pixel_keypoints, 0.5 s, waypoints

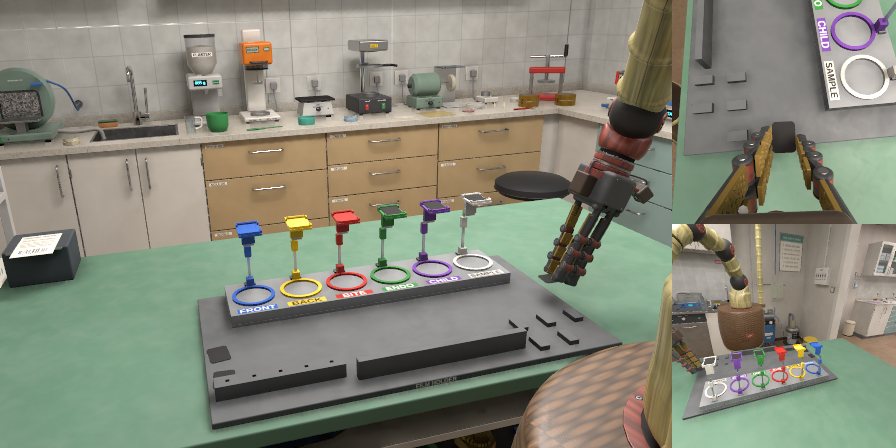R 388 75 995, -35 91 24, -22 -33 92, 30. Base. Camera 483, -3 -94 -34

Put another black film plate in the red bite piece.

R679382446648487473650475468 B500500500
